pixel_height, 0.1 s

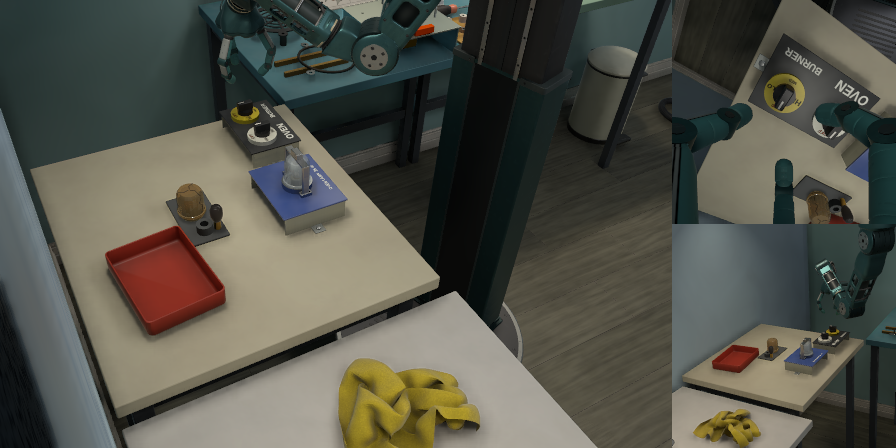R -174 729 1309, -1 100 4, 50 4 -87, 64, tips 0 -40 153, 35 20 152, -35 20 152. Base. Camera 896, 2 67 75, 100 -4 0

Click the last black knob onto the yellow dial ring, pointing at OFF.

R242064176500500500501t500500500i500500500m500500500
